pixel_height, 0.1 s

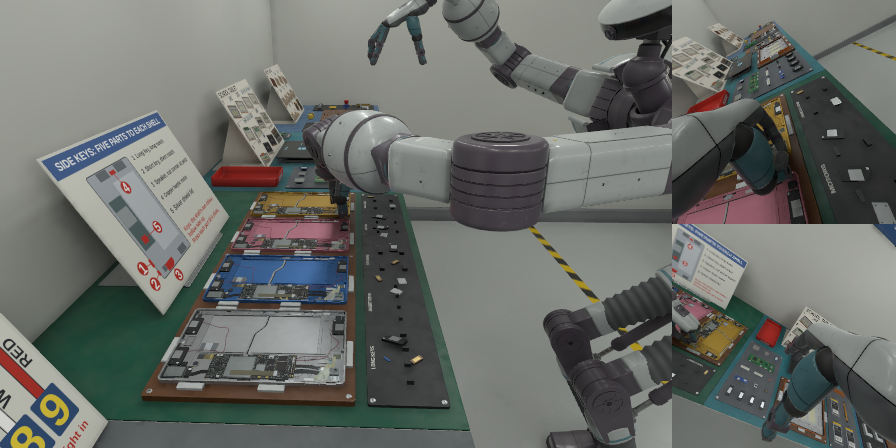R 181 84 1377, 0 100 0, -100 0 10, 119, tips 21 -14 152, 30 130 154, 6 130 155. L 15 437 1040, 10 99 -2, 8 -3 -100, 0, tips 24 -48 133, 28 -66 135, 9 -55 79. Base. Camera 444, 0 41 91, 100 1 0

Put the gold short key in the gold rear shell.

R397058360 L341214005t501495497i501504498m500500500 B500500500
